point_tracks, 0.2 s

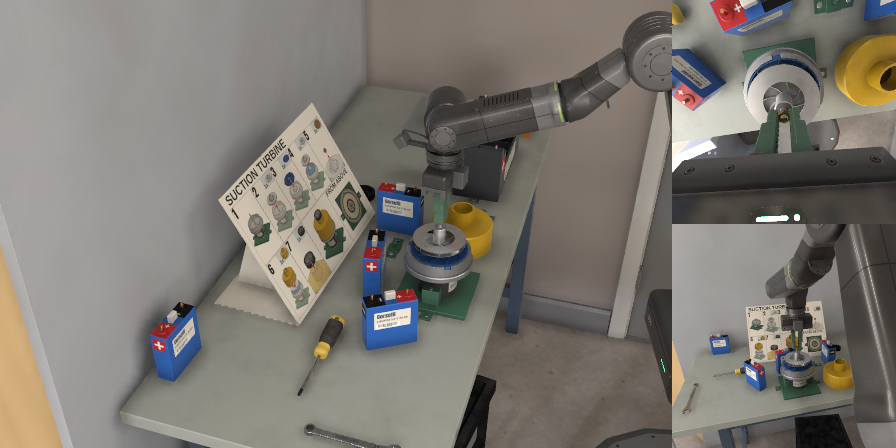R 203 -17 1662, 3 82 57, 42 -53 74, 12. Camera 1129, -3 -82 -57
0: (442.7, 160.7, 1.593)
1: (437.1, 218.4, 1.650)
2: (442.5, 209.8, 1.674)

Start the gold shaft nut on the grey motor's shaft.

0: (442.5, 162.7, 1.597)
1: (438.0, 218.6, 1.658)
2: (441.4, 213.2, 1.673)
